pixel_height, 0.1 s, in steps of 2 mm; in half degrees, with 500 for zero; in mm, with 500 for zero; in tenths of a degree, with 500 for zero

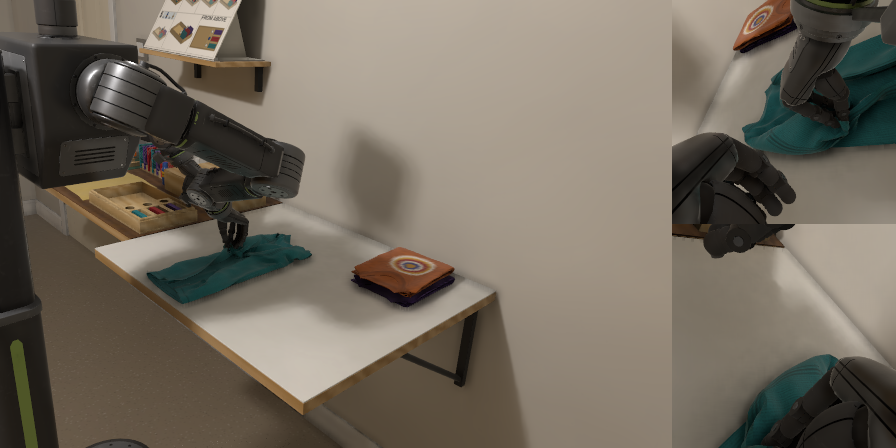R -236 573 1327, 0 100 0, 53 0 85, 0, tips 13 32 105, 17 42 105, 4 41 106, -10 38 102, -23 40 92. L -337 500 1408, -9 100 0, -100 -9 4, 34, tips 13 -16 104, 18 -62 105, 3 -63 105, -10 -63 102, -23 -64 92. Base. Camera 1385, 2 35 94, 100 -7 0

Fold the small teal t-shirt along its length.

R229243406t501515494i500493497m500497498r500502500l500502500 L197204442500500500501t500500500m500499500l500500500
